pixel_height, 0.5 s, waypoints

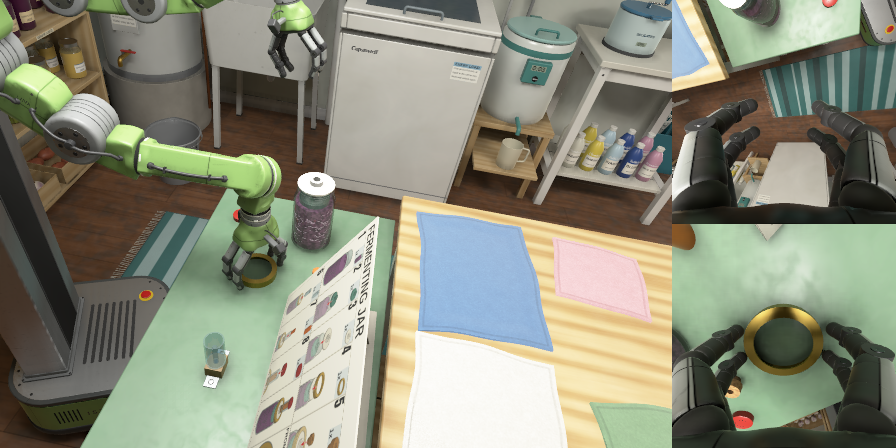R -92 785 715, 0 100 0, -72 0 -70, 91, tips 18 -52 146, 18 55 147, -18 55 146, -18 -55 147. L -31 473 1063, 24 97 -6, -89 24 40, 60, tips 18 38 147, 18 -37 146, -18 -37 146, -18 37 146. Base. Camera 802, 7 66 74, 99 -11 0

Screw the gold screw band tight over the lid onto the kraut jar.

R255267017500500500486t500505500i500491500m500492500r500507500 L300068329500500500501i500500500m500500500r500500500 B500500500
